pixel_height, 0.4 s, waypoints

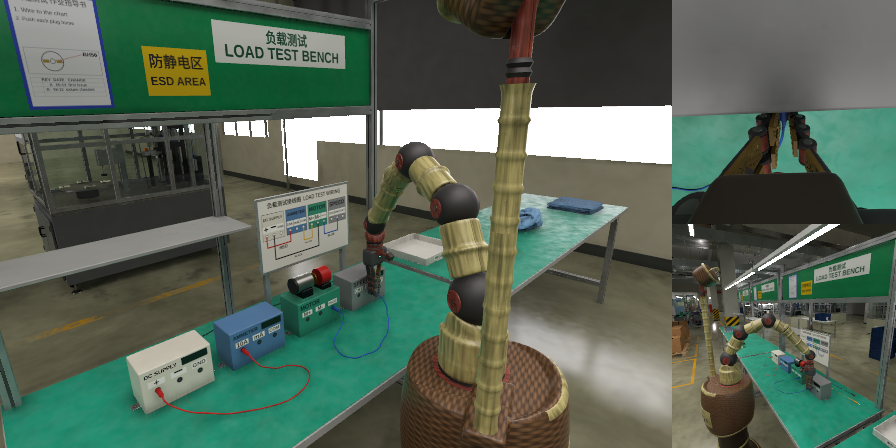R 136 712 1441, 0 100 0, 74 0 68, 11. Base. Camera 785, -1 29 96, 100 3 0

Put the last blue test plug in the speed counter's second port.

R370287077503500502489 B500500500
